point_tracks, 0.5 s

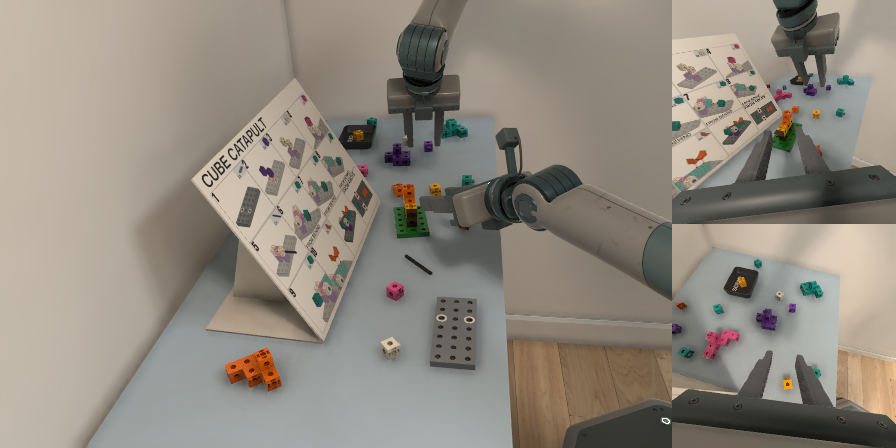R 179 -173 1179, 14 44 88, 99 -2 -15, 42. L 176 -43 987, -38 -3 93, 88 -31 35, 42. Base. Camera 584, -10 -85 -51
0: (422.3, 100.8, 1.073)
1: (407.5, 138.7, 1.183)
2: (438.4, 137.3, 1.174)
10: (481.6, 197.5, 0.876)
11: (453.2, 192.7, 0.997)
12: (423.4, 203.4, 0.976)
base: (0.000, 0.000, 0.000)

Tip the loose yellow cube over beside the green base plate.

0: (444.3, 125.3, 1.043)
1: (421.1, 166.0, 1.147)
2: (451.9, 161.6, 1.149)
10: (481.5, 197.6, 0.876)
11: (453.1, 192.8, 0.997)
12: (423.3, 203.5, 0.976)
